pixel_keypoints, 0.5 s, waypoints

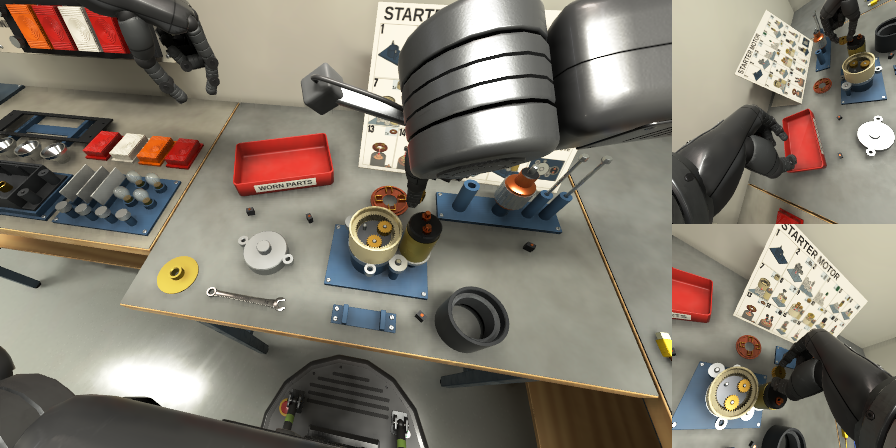R 111 -48 358, 4 53 85, 43 -77 46, 9, tips 16 29 125, 16 61 126, 7 45 64, -10 42 57, -22 41 52. L -198 -189 372, 3 54 84, -91 36 -20, 14, tips 15 -26 125, 15 -67 125, 6 -44 74, -10 -41 66, -22 -39 60. Base. Camera 1268, -2 -54 -84

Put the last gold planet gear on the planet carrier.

R536387606526489585534476568t501509498i501493498m500500500r500499500l500500500 L303136501346303501371294501t500500500i500500500m500500500r500500500l500500500 B500500500
